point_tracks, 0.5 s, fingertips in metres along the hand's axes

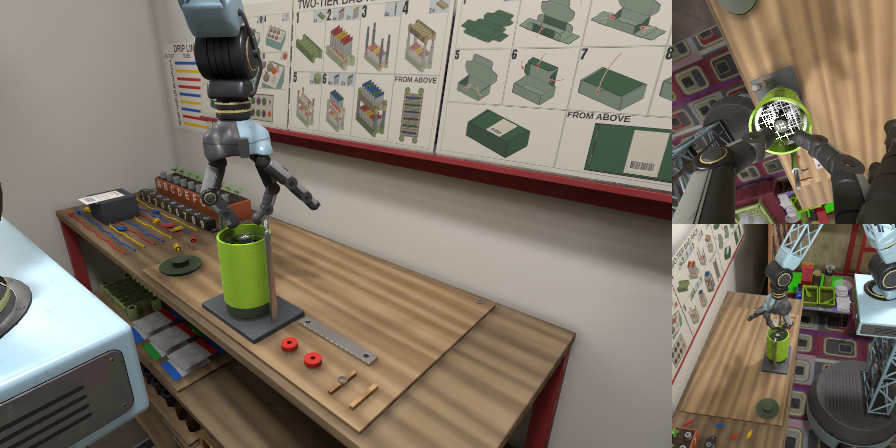R -168 -16 783, 2 93 38, 92 -17 36, 23, tips 0 -24 175, 30 124 157, 0 22 178, -30 125 157. Base. Camera 1275, -2 -93 -38
0: (237.0, 149.7, 0.737)
1: (232.3, 216.0, 0.775)
2: (255.3, 212.4, 0.790)
3 thumb: (0.000, -0.024, 0.175)
4 index: (0.030, 0.124, 0.157)
5 middle: (0.000, 0.022, 0.178)
6 ring: (-0.030, 0.125, 0.157)
base: (0.000, 0.000, 0.000)

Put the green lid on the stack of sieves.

0: (213.2, 141.0, 0.769)
1: (205.7, 205.9, 0.803)
2: (236.1, 200.9, 0.827)
3 thumb: (0.000, -0.031, 0.175)
4 index: (0.030, 0.124, 0.156)
5 middle: (0.000, 0.029, 0.178)
